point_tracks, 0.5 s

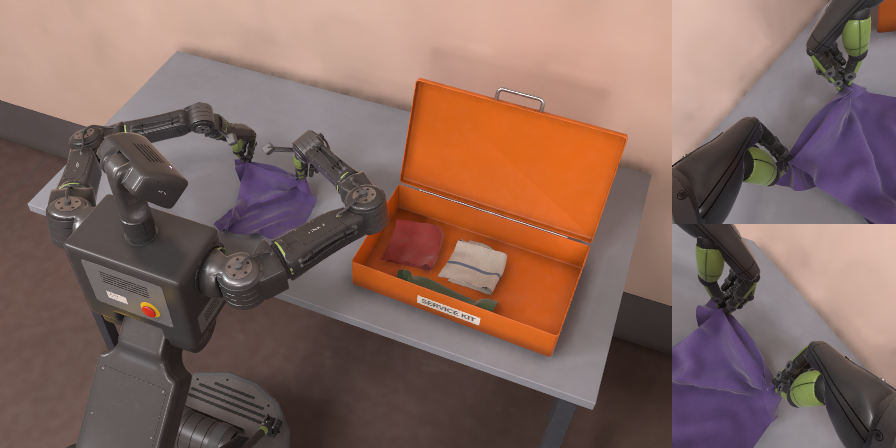R -96 -138 2124, -5 68 74, -3 -74 67, 0, tips 14 42 124, 24 49 125, 4 51 125, -13 47 121, -28 49 109. L -252 -183 2170, 6 70 71, -73 51 -45, 0, tips 8 -44 122, 18 -51 126, 3 -58 126, -13 -47 122, -28 -49 109. Base. Camera 1562, -2 -67 -74
0: (300.9, 140.2, 2.035)
1: (300.2, 175.5, 2.117)
2: (300.2, 170.5, 2.130)
3: (0.014, 0.042, 0.124)
4: (0.024, 0.049, 0.125)
5: (0.004, 0.051, 0.125)
6: (-0.013, 0.047, 0.121)
7: (-0.028, 0.049, 0.109)
10: (239.6, 124.4, 2.085)
11: (242.9, 159.9, 2.166)
12: (248.5, 156.5, 2.175)
13: (0.008, -0.044, 0.122)
14: (0.018, -0.051, 0.126)
15: (0.003, -0.058, 0.126)
16: (-0.013, -0.047, 0.122)
17: (-0.028, -0.049, 0.109)
base: (0.000, 0.000, 0.000)

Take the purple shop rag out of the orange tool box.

0: (310.2, 138.6, 2.100)
1: (309.3, 172.9, 2.182)
2: (309.3, 168.0, 2.195)
3: (0.018, 0.068, 0.112)
4: (0.019, 0.035, 0.119)
5: (0.005, 0.043, 0.121)
6: (-0.013, 0.047, 0.122)
7: (-0.028, 0.050, 0.109)
10: (250.2, 123.7, 2.151)
11: (253.0, 158.1, 2.232)
12: (258.3, 154.8, 2.241)
13: (0.018, -0.066, 0.112)
14: (0.019, -0.035, 0.119)
15: (0.005, -0.049, 0.122)
